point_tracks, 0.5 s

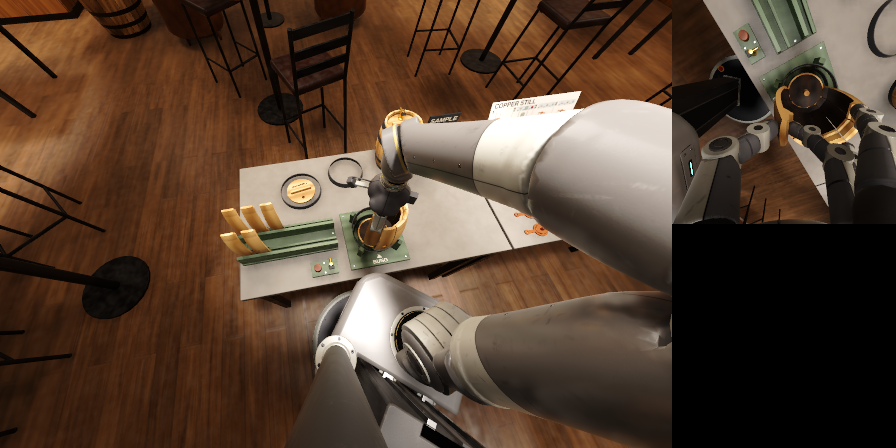R 126 -21 653, 0 42 91, 33 -86 39, 9, tips 0 -19 175, 30 95 176, 0 14 178, -30 95 176. Base. Camera 917, 0 -42 -91
0: (386.6, 193.8, 0.544)
1: (376.8, 220.1, 0.648)
2: (379.4, 211.8, 0.659)
3: (0.000, -0.019, 0.175)
4: (0.030, 0.095, 0.176)
5: (0.000, 0.014, 0.178)
6: (-0.030, 0.095, 0.176)
base: (0.000, 0.000, 0.000)

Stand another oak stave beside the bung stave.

0: (384.0, 205.2, 0.602)
1: (376.1, 226.8, 0.706)
2: (377.8, 221.4, 0.714)
3: (0.000, -0.005, 0.170)
5: (0.000, -0.008, 0.167)
